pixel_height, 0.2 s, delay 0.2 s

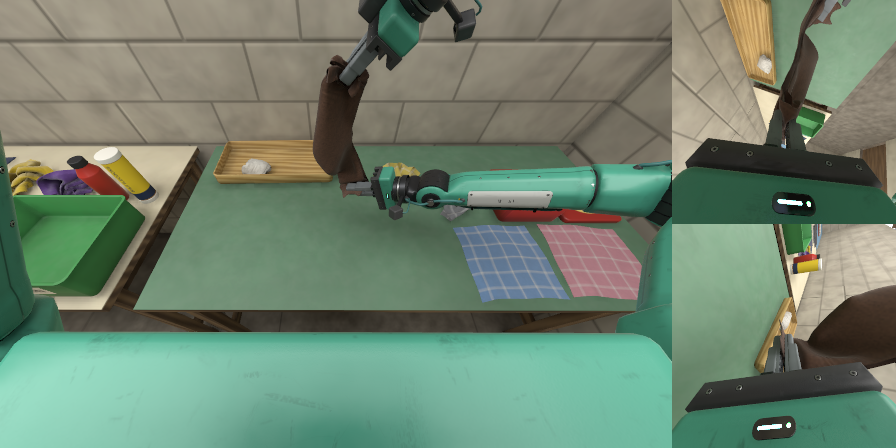R 43 448 438, -87 34 34, -34 -94 7, 4. L 21 157 421, -56 77 30, -12 28 -95, 7. Base. Head 0 54. Camera 661, 0 81 58, 100 0 0

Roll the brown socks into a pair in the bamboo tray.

R351188213454518518496 L349078496499513495498 B500500500
